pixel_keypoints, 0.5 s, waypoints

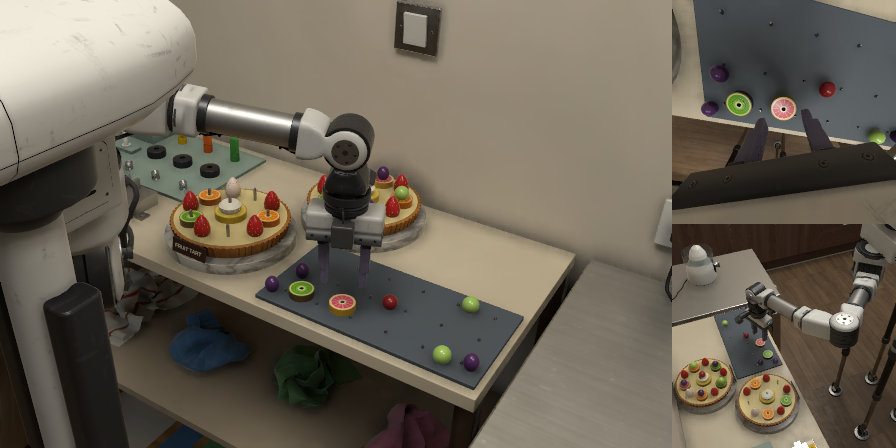R 12 80 1158, -3 86 51, 99 10 -11, 48. Base. Camera 729, 3 -86 -51

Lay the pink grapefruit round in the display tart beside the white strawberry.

R507511518 B500500500
